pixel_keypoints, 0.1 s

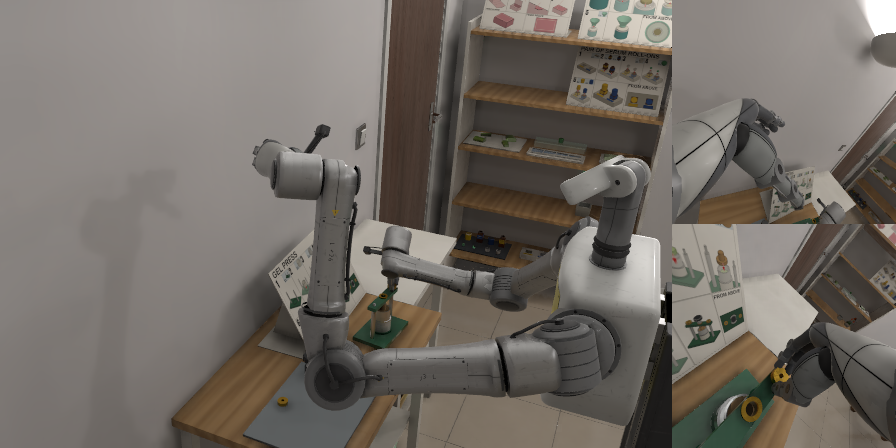R 176 186 2127, -3 90 43, 22 -42 88, 18, tips 16 32 134, 27 67 135, 7 67 135, -11 46 60. L -74 -123 1342, 38 6 92, 85 38 -37, 104, tips 9 10 133, 25 -112 135, 7 -113 135, -11 -113 131. Base. Camera 1252, 3 -90 -44

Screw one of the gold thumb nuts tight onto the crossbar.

R557537500554590503556585497t504535485i496482493m499484492r500500500 L432392500487422500435390500 B500500500
